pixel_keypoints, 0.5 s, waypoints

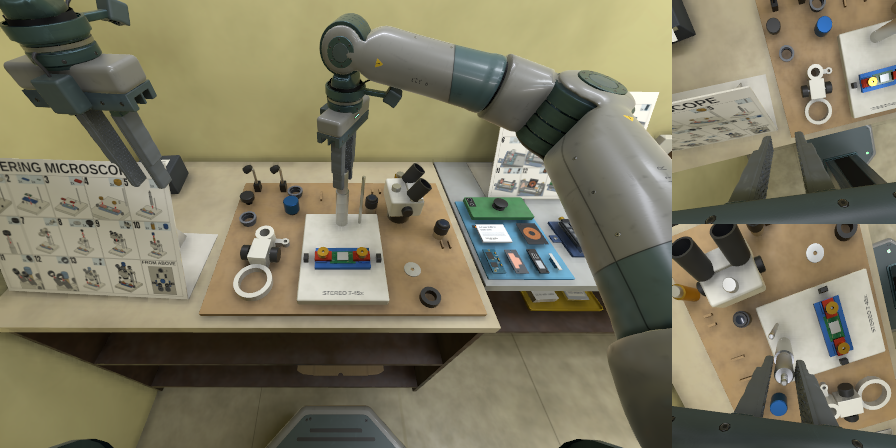R 16 -104 599, 0 67 74, -47 66 -59, 31. L -296 -74 416, 0 67 74, 99 8 -7, 32. Base. Head 0 48. Camera 560, 0 -67 -74

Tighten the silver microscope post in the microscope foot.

R507357500509425491503436509 L262313499 B501500500 E499500
